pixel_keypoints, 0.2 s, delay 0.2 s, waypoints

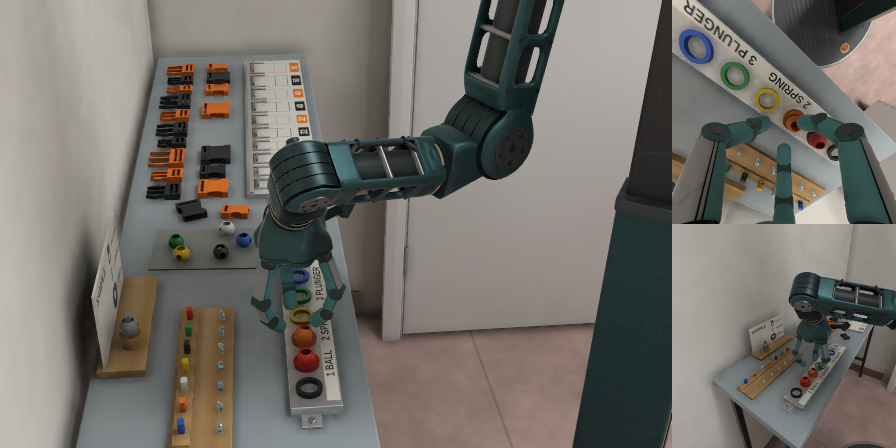R -53 113 1153, 0 86 51, 26 49 -83, 37, tips 0 -26 152, 24 14 152, -23 13 153. Base. Camera 738, 0 -86 -51

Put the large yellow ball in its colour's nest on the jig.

R402455559408554554405587558t500500500i500500500m500500500 B500500500
